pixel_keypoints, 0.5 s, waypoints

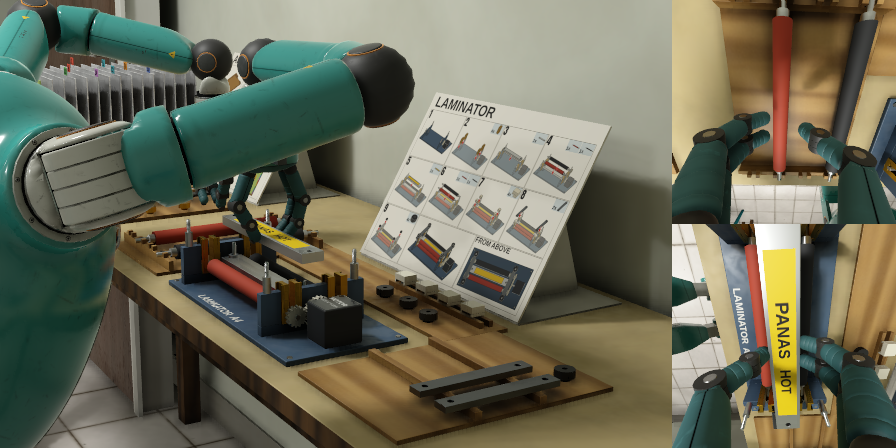R -95 8 1595, 1 97 25, 86 -14 49, 29, tips 0 -23 145, 12 23 146, -12 23 146. L -208 -46 1928, 0 97 24, 47 21 -86, 31, tips 0 25 146, 12 -23 146, -12 -23 147. Base. Camera 1308, 0 -97 -24

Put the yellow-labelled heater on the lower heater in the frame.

R429397504421522506442517501t500512496i500490497m500490497 L378366503385472504374464502t500500500i500501500m500500500 B500500500
